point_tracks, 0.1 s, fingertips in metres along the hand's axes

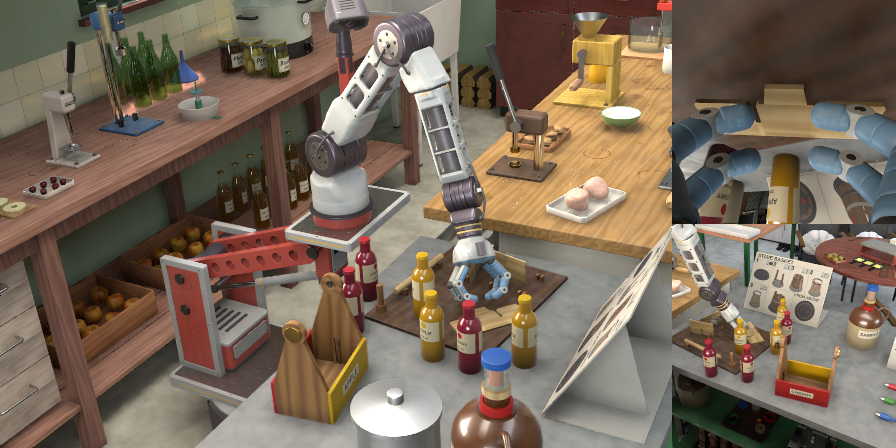R 334 178 1992, 17 98 -9, 95 -14 28, 37, tips 18 -27 131, 18 26 131, -18 26 131, -18 -26 130. Base. Camera 1110, -8 -89 -44
0: (471.8, 249.2, 2.003)
1: (470.1, 303.0, 1.984)
2: (492.8, 298.9, 2.000)
3 thumb: (0.018, -0.027, 0.131)
4 index: (0.018, 0.026, 0.131)
5 middle: (-0.018, 0.026, 0.131)
6 ring: (-0.018, -0.026, 0.130)
base: (0.000, 0.000, 0.000)

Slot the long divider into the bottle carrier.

0: (473.4, 248.3, 1.998)
1: (467.7, 302.4, 1.987)
2: (492.7, 298.3, 2.006)
3 thumb: (0.018, -0.030, 0.132)
4 index: (0.018, 0.029, 0.131)
5 middle: (-0.018, 0.029, 0.131)
6 ring: (-0.018, -0.029, 0.130)
